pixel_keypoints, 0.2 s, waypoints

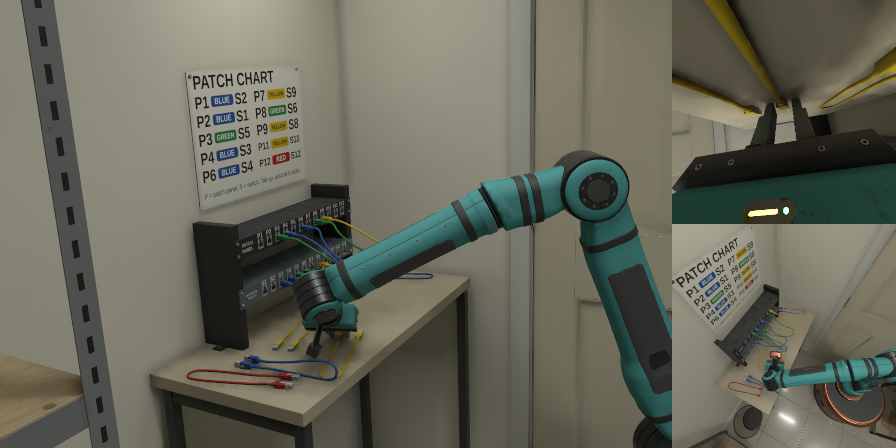R 7 241 1520, 20 45 87, -98 1 21, 23. Camera 599, -6 -97 -23

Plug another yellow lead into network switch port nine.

R491632500507659501498658498
